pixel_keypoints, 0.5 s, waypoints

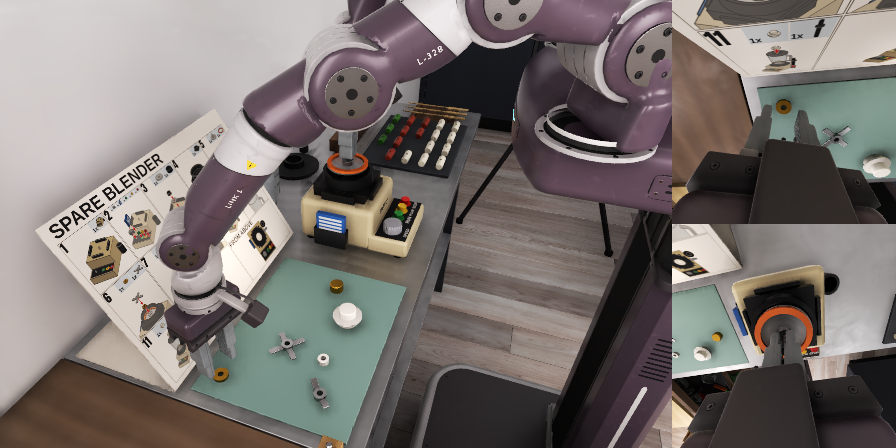R 24 -146 970, -1 81 59, 35 -55 76, 7. L -178 199 727, 2 81 59, 59 -48 65, 33. Base. Camera 632, -1 -81 -58

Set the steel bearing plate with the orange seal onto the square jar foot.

R512314510510403513513396507 L366611501 B500500500
